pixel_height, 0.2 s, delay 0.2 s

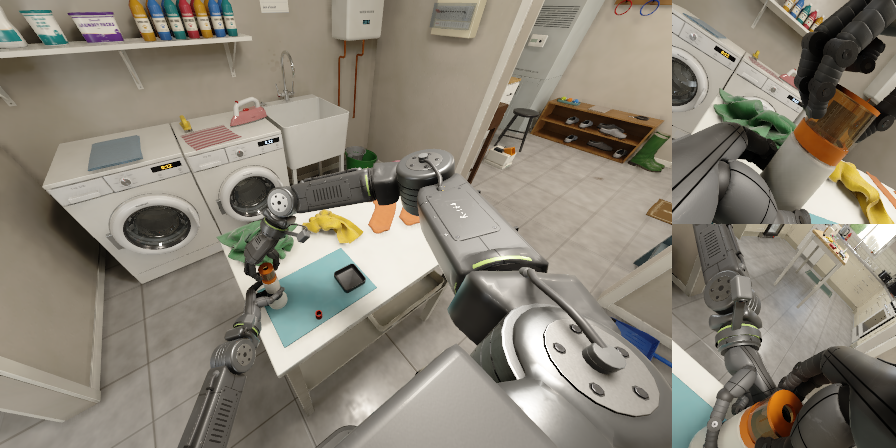R -179 505 357, 1 100 1, -81 2 -58, 30, tips 14 17 104, 20 60 106, 5 59 106, -9 36 47, -18 35 43. L -168 583 364, 68 22 70, 71 0 -70, 26, tips 13 -20 104, 20 -56 105, 6 -60 105, -9 -37 46, -18 -35 43. Base. Head -33 43. Camera 663, 0 69 73, 100 0 0

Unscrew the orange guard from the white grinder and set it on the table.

R265271158498445502484t499516496i499492498m500492497r500500500l500500500 L275285079500500500485t499487497i499508498m500506498r500500500l500500500 B500500500 E501500
